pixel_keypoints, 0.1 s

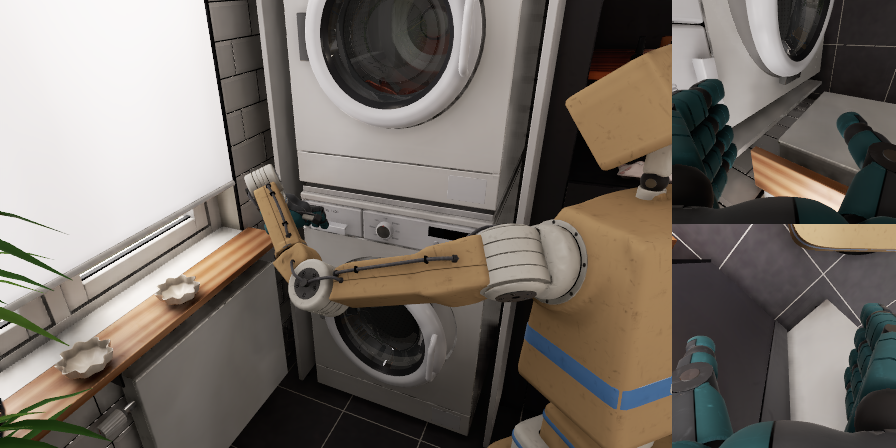R 675 328 1332, 5 89 45, -95 18 -25, 156, tips 0 -96 181, 43 93 184, 14 93 184, -14 93 184, -43 93 184. L -101 50 1297, 26 55 79, -36 82 -45, 125, tips 0 76 180, 43 -74 183, 14 -74 183, -14 -74 183, -43 -74 183. Camera 1424, -5 -89 -46

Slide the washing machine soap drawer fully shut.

done
